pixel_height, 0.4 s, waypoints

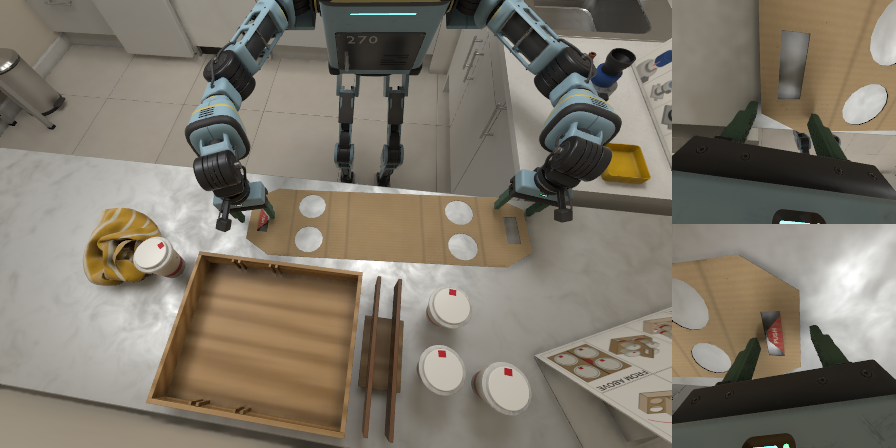R -231 702 366, 9 100 3, -99 10 -7, 70. L 426 701 376, -11 99 4, -97 -11 22, 71. Base. Camera 726, -3 90 43, 100 4 0

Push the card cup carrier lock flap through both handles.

R255216019500500498500 L514208019500500502500 B500500500
